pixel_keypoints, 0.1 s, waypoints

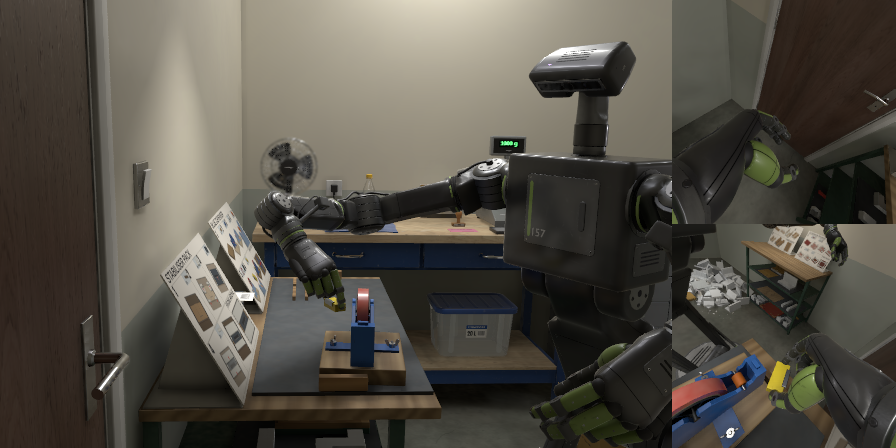R -5 155 1278, 32 89 32, 48 14 -87, 28, tips 15 17 124, 15 75 125, 6 45 63, -10 43 56, -22 42 51. L 238 193 671, -53 49 69, 61 -34 72, 40, tips 15 -20 124, 24 -74 125, 6 -74 125, -10 -40 66, -21 -39 60. Base. Camera 556, 2 -99 -17

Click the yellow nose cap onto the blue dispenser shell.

R487521490498594490508598504t501520496i502480496m500500500r500500500l501499501 L814708499728741502707789498t500500500i500500500m500499500r500500500l500500499 B500500500
